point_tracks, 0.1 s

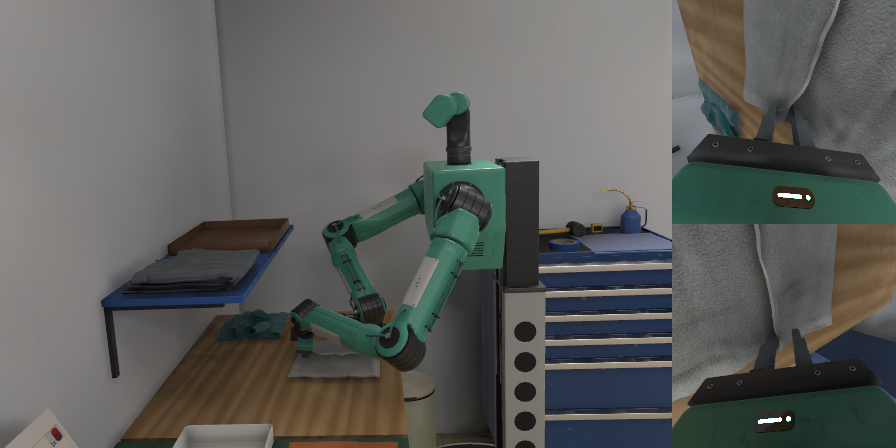R 115 389 1903, 8 72 69, 2 -69 72, 24. L -97 395 1933, -5 64 77, -2 77 -64, 24. Base. Camera 753, -5 -98 -18
0: (370.6, 324.9, 1.820)
1: (372.3, 354.5, 1.887)
2: (372.0, 342.6, 1.918)
10: (304.6, 328.8, 1.841)
11: (303.8, 354.5, 1.919)
12: (304.5, 342.1, 1.947)
base: (0.000, 0.000, 0.000)

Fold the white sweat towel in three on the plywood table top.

0: (370.2, 324.3, 1.821)
1: (371.9, 353.8, 1.887)
2: (371.6, 342.0, 1.919)
10: (304.6, 328.2, 1.841)
11: (303.7, 353.9, 1.919)
12: (304.4, 341.4, 1.947)
